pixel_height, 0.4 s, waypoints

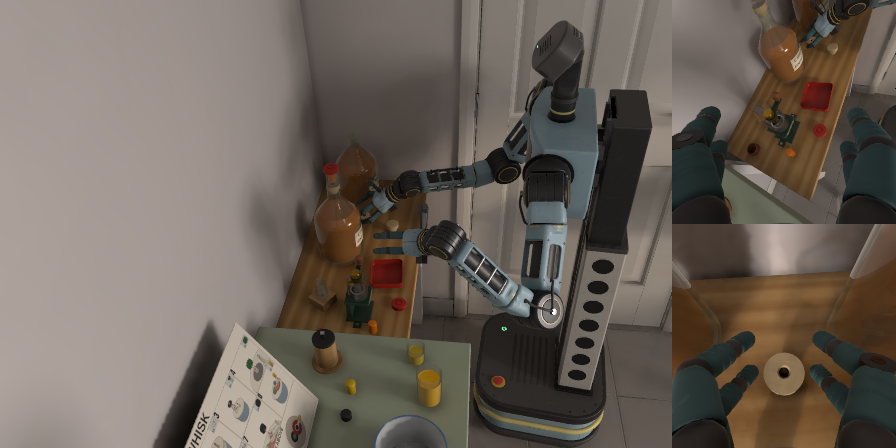R -52 1320 1636, -76 62 21, 26 0 96, 52, tips 19 -34 131, 19 34 131, -19 34 131, -19 -34 131. L 56 1039 1143, -40 62 67, 91 35 22, 112, tips 19 66 131, 19 -66 131, -19 -66 131, -19 66 131. Base. Camera 1364, -7 64 77, 99 11 0

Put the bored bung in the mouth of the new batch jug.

R361211044500500500483t500508500i500492500m500492500r500508500 L401244325500500500500
